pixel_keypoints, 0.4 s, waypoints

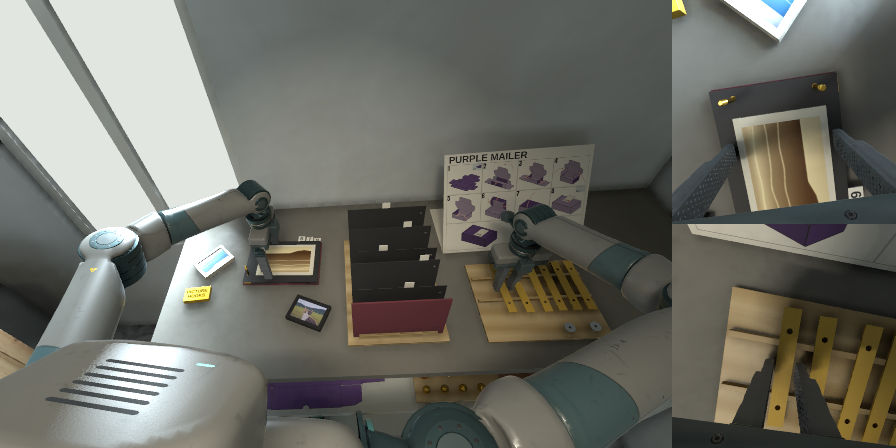R 464 170 995, 7 67 74, 100 -9 -1, 26. L -198 104 1112, 5 67 74, 4 -74 67, 123. Base. Camera 907, -6 -67 -74

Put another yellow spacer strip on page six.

R678551500662590500668590500 L428511500439522500432577500 B500500500
